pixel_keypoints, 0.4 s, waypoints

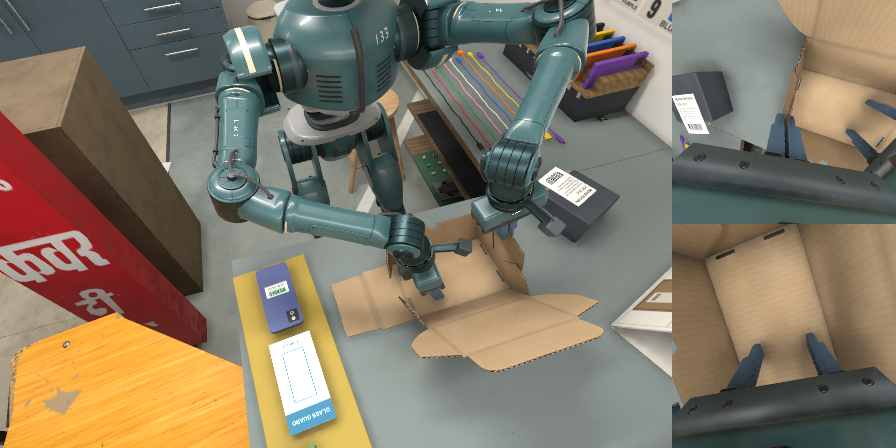R 206 120 767, 43 47 77, 19 79 -58, 60. L 325 14 690, 33 49 81, -90 42 12, 2. Base. Camera 724, -7 -58 -81

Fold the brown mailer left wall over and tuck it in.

R580554516586561516600613513 L675458500665513500678504500 B500500500
